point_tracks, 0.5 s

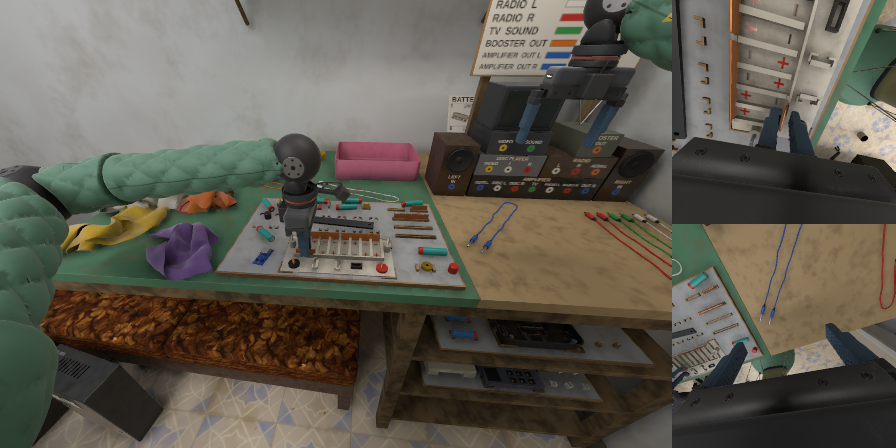R 437 -170 492, 0 82 57, 98 12 -17, 110. L -70 54 565, 1 82 57, -8 57 -82, 15. Base. Camera 1231, 0 -82 -57
0: (589.3, 66.5, 0.424)
1: (518.0, 135.9, 0.503)
2: (591.8, 139.6, 0.481)
10: (300.0, 200.8, 0.496)
11: (303.1, 251.7, 0.550)
12: (305.9, 241.7, 0.579)
base: (0.000, 0.000, 0.000)

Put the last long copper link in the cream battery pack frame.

0: (589.7, 66.5, 0.424)
1: (518.2, 135.9, 0.503)
2: (591.9, 139.7, 0.481)
10: (300.2, 196.4, 0.491)
11: (303.3, 247.4, 0.548)
12: (305.7, 238.8, 0.573)
